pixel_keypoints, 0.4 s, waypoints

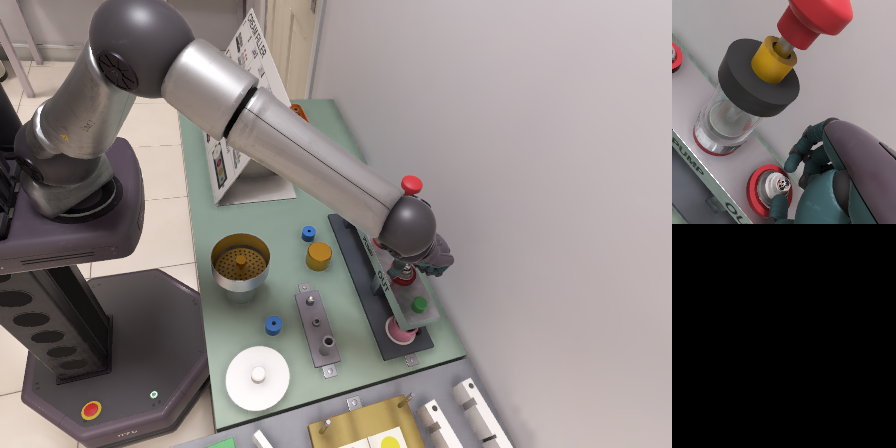R 131 83 695, -19 63 75, 80 -35 49, 13, tips 18 27 107, 17 66 108, 7 44 69, -10 42 60, -22 41 55. Base. Camera 1476, 19 -63 -75

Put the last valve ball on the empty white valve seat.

R597496483567563487577554483t500502500i501499500m500500505r500498505l501499505 B500500500
